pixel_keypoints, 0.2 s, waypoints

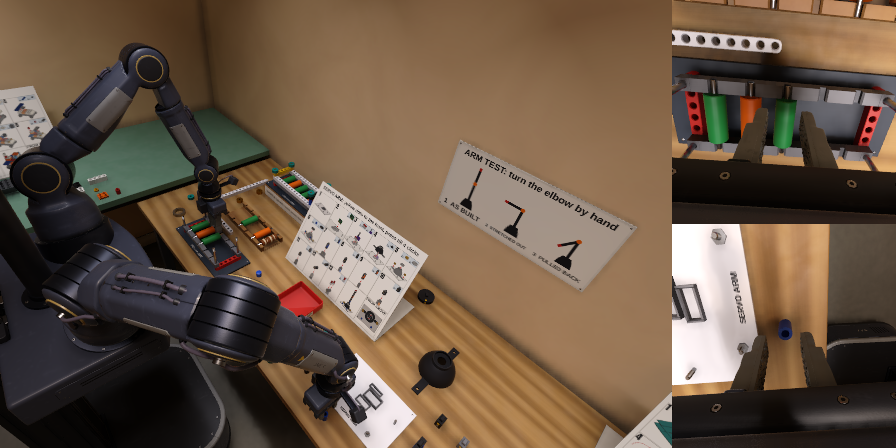R -22 428 844, -10 75 65, -74 38 -55, 30. L -408 3 1232, -9 75 65, 66 53 -52, 29. Base. Camera 930, 10 -75 -65

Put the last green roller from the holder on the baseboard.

R494737500 L388446524396496520387482524 B500500500
